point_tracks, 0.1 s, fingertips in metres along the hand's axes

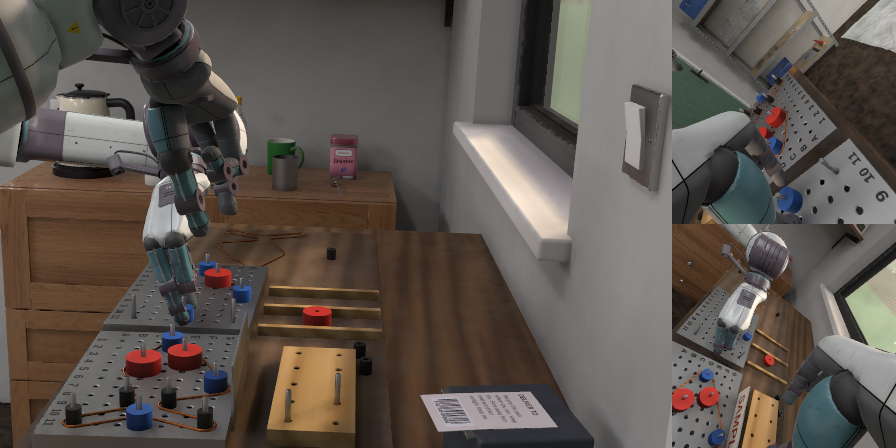R -126 -18 919, 17 96 23, 27 -27 92, 32, tips 21 22 153, 21 95 155, 8 54 92. L -201 105 1191, 17 96 21, -2 -21 98, 22, tips 21 -29 153, 22 -87 155, 9 -56 85. Camera 463, 4 -97 -25
0: (187.0, 89.2, 0.891)
1: (201.1, 212.5, 0.895)
2: (221.6, 199.5, 0.943)
3 thumb: (0.021, 0.022, 0.153)
4 index: (0.021, 0.095, 0.155)
5 middle: (0.008, 0.054, 0.092)
10: (163.8, 215.0, 1.165)
11: (185.3, 297.7, 1.211)
12: (180.6, 307.3, 1.170)
13 thumb: (0.021, -0.029, 0.153)
14 index: (0.022, -0.087, 0.155)
15 middle: (0.009, -0.056, 0.085)

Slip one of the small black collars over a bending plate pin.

0: (186.9, 89.2, 0.891)
1: (201.1, 212.5, 0.895)
2: (221.4, 199.5, 0.943)
4 index: (0.021, 0.094, 0.155)
5 middle: (0.008, 0.054, 0.093)
10: (163.7, 207.5, 1.162)
11: (184.9, 291.4, 1.205)
12: (180.9, 299.3, 1.171)
13 thumb: (0.022, -0.033, 0.153)
14 index: (0.023, -0.082, 0.154)
15 middle: (0.009, -0.054, 0.092)
